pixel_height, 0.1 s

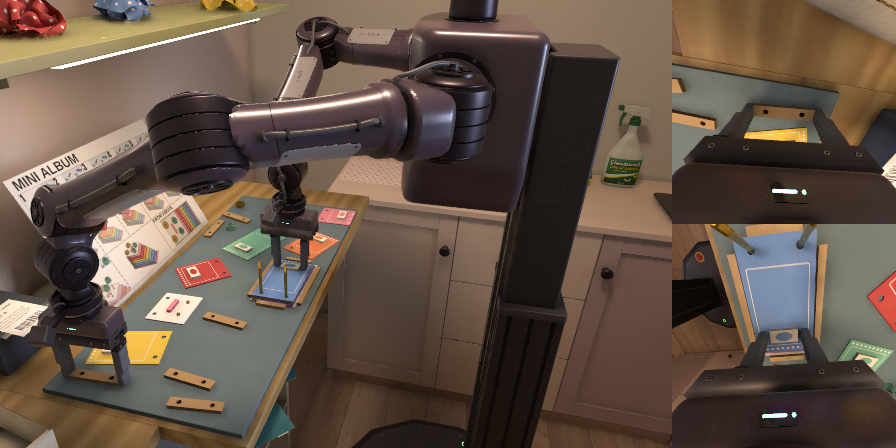R -86 574 938, 0 100 0, -97 0 25, 49. L -372 591 620, 0 100 0, -99 0 17, 85. Base. Camera 615, 1 46 89, 100 -2 0

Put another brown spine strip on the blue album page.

R289256055500507500505 L094359049500500500489 B500500500
